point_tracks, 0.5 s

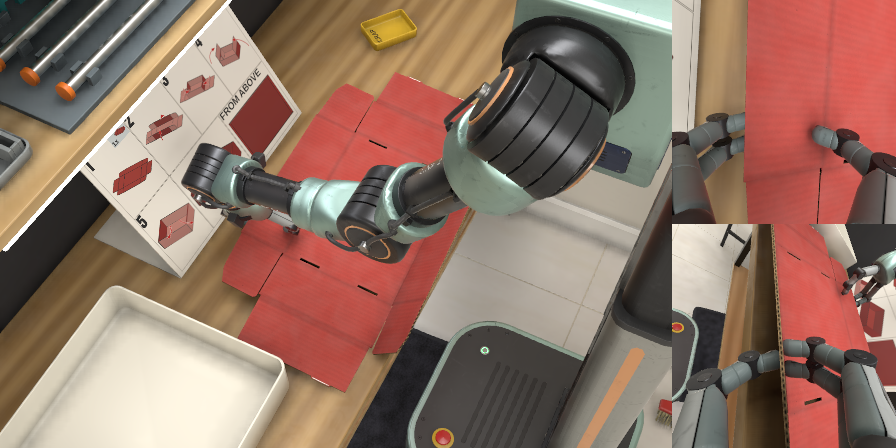R 221 -48 1427, -75 60 28, -66 -66 -36, 0, tips 0 -9 129, 12 5 130, -12 6 130. L -111 0 1419, 31 32 89, 88 25 -40, 53, tips 0 35 133, 12 -35 134, -12 -35 134. Base. Camera 1202, -5 -56 -82
0: (517.5, 153.1, 1.393)
1: (465.0, 199.5, 1.431)
2: (458.1, 191.8, 1.423)
3: (0.000, -0.009, 0.129)
4: (0.012, 0.005, 0.130)
5: (-0.012, 0.006, 0.130)
10: (242.2, 198.9, 1.312)
11: (289.1, 228.2, 1.404)
12: (253.3, 217.6, 1.433)
13: (0.000, 0.035, 0.133)
14: (0.012, -0.035, 0.134)
15: (-0.012, -0.035, 0.134)
base: (0.000, 0.000, 0.000)

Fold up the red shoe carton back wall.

0: (518.2, 154.6, 1.392)
1: (464.8, 199.9, 1.431)
2: (458.0, 192.0, 1.424)
3: (0.000, 0.005, 0.120)
4: (0.012, -0.007, 0.122)
5: (-0.012, -0.005, 0.124)
10: (239.3, 197.4, 1.312)
11: (289.1, 227.4, 1.400)
12: (254.7, 218.0, 1.432)
14: (0.012, -0.033, 0.134)
